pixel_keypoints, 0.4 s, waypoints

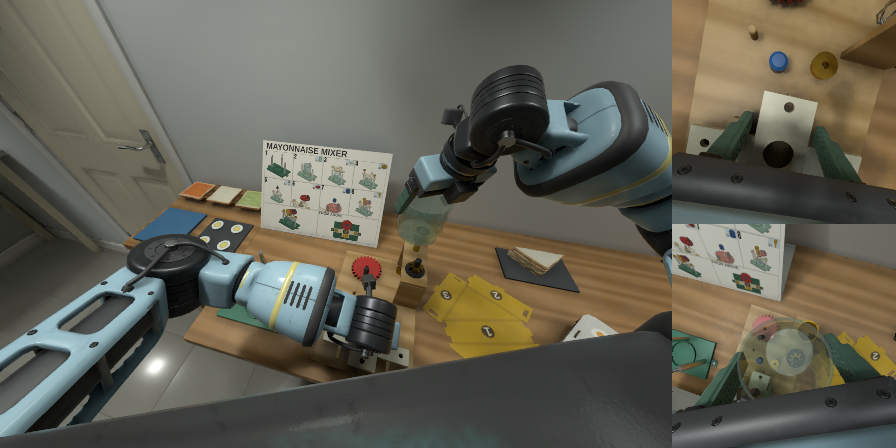R 174 -42 443, -8 40 91, 97 -18 17, 92. L 74 252 528, 9 47 88, 96 20 -21, 72. Base. Head -8 44. Camera 579, 0 -72 -70

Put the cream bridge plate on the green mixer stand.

R622408498563473501608460496 L532654501545665506517653496 B500500500 E500500
